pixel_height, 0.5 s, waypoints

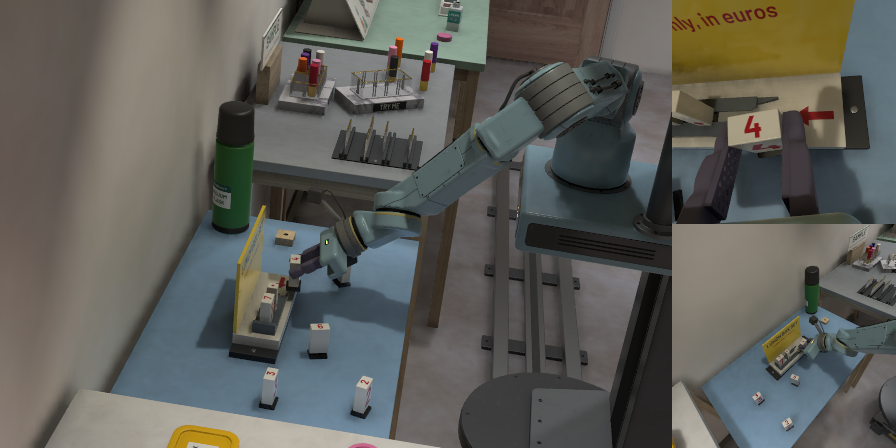R 25 967 1659, -83 55 -1, 0 1 100, 29. Camera 1053, 4 47 88, 100 -9 0

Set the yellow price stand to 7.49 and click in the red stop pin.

R285260078501517500490
